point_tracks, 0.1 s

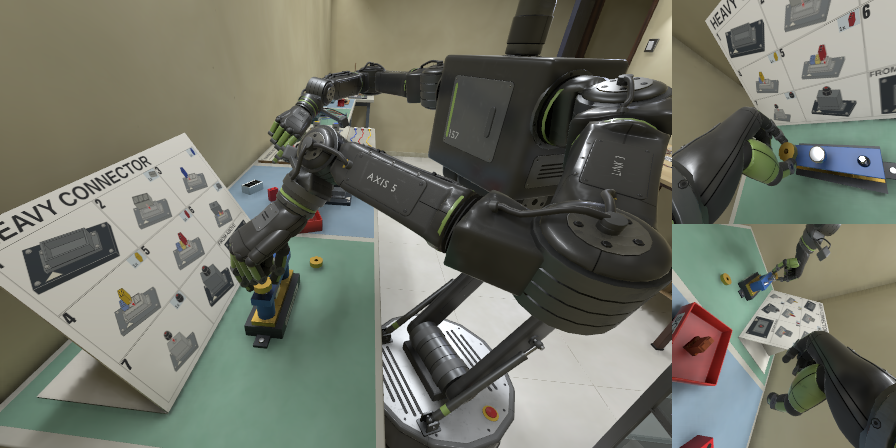R -151 -178 796, -59 75 31, -4 35 -94, 33, tips 15 13 124, 15 80 126, 6 43 74, -10 40 66, -22 39 60. L -117 90 476, -3 86 51, 90 -21 39, 12, tips 15 -29 124, 15 -66 125, 7 -45 63, -10 -43 56, -22 -42 51. Base. Camera 427, 2 -86 -51
0: (303.5, 117.5, 0.759)
1: (280.4, 154.7, 0.821)
2: (276.1, 157.5, 0.771)
3: (0.015, 0.013, 0.124)
4: (0.015, 0.080, 0.126)
5: (0.006, 0.043, 0.074)
6: (-0.010, 0.040, 0.066)
7: (-0.022, 0.039, 0.060)
10: (252.8, 213.4, 0.414)
11: (271.3, 276.7, 0.482)
12: (251.4, 282.3, 0.469)
13: (0.015, -0.029, 0.124)
14: (0.015, -0.066, 0.125)
15: (0.007, -0.045, 0.063)
16: (-0.010, -0.043, 0.056)
17: (-0.022, -0.042, 0.051)
base: (0.000, 0.000, 0.000)

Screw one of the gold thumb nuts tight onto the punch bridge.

0: (303.6, 117.5, 0.759)
1: (280.5, 154.7, 0.821)
2: (276.1, 157.5, 0.771)
7: (-0.022, 0.040, 0.059)
10: (253.2, 214.6, 0.416)
11: (268.0, 278.6, 0.481)
12: (255.5, 282.2, 0.473)
13: (0.016, -0.049, 0.117)
14: (0.018, -0.047, 0.118)
16: (-0.011, -0.043, 0.056)
